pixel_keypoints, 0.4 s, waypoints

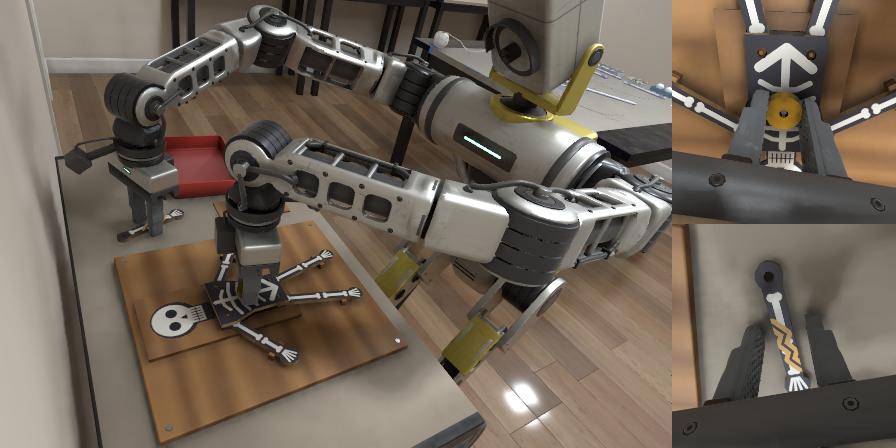R -308 -4 721, -18 79 59, -77 -48 41, 34. L -121 87 607, -18 78 59, 31 62 -72, 25. Base. Camera 483, 18 -79 -59

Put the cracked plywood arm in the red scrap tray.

R306400500 L418489500410615489414570511 B500500500
